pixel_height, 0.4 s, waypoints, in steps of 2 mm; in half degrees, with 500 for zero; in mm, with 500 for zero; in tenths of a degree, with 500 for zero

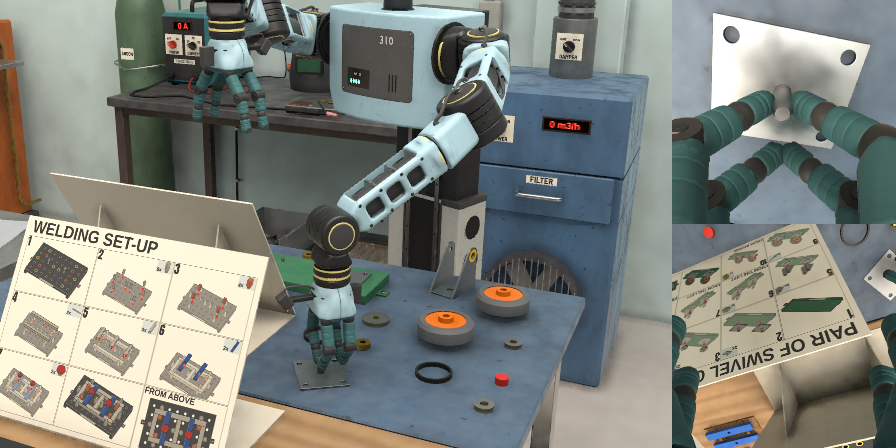R -178 311 1455, 0 100 0, 71 0 -70, 112, tips 19 -66 131, 19 66 131, -19 66 131, -19 -66 131. L -4 666 1269, -1 100 0, -35 -1 94, 7, tips 19 10 131, 19 -12 131, -19 -6 130, -19 5 130. Base. Camera 1495, 0 33 95, 100 -1 0

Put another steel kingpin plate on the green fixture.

R229117592500500500500 L331345421500500500494t500490496i500515493m500513493r500487493 B500500500
